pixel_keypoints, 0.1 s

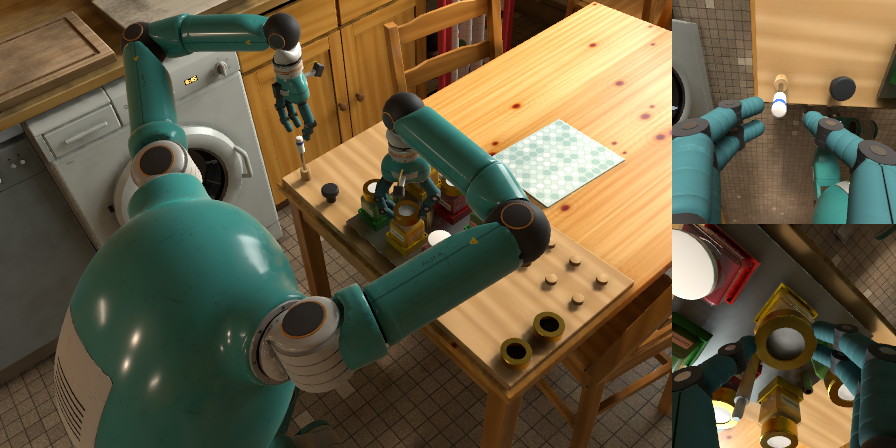R 140 -29 1225, 11 68 73, -98 -7 21, 46, tips 0 -32 145, 12 32 146, -12 31 146. L -81 -209 1363, 10 68 73, 60 54 -59, 34, tips 0 26 145, 12 -25 147, -12 -25 147. Base. Camera 1747, -11 -68 -73

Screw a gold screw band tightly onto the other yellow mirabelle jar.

R569411500580486495559471505t500516496i500488497m500487497 L454288500471366499455348501t500500500i500500500m500500500 B500500500
